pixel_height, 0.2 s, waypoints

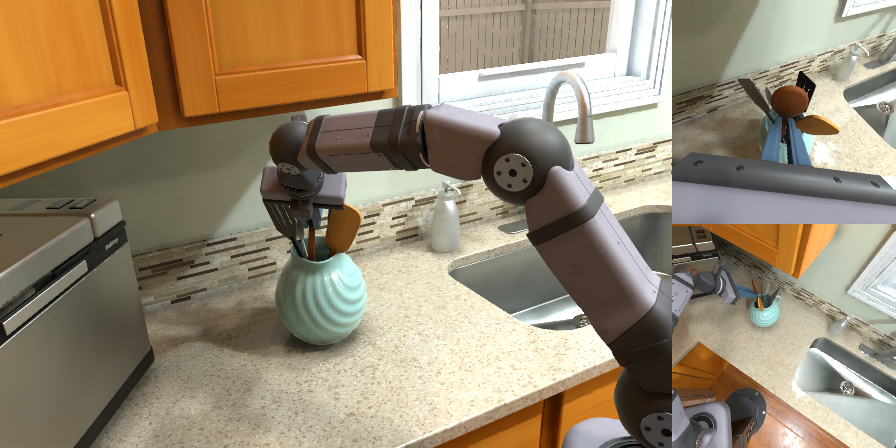R -66 362 941, 0 67 74, 99 11 -10, 10. Camera 621, -2 37 93, 100 6 0

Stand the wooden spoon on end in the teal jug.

R308233234503497496490
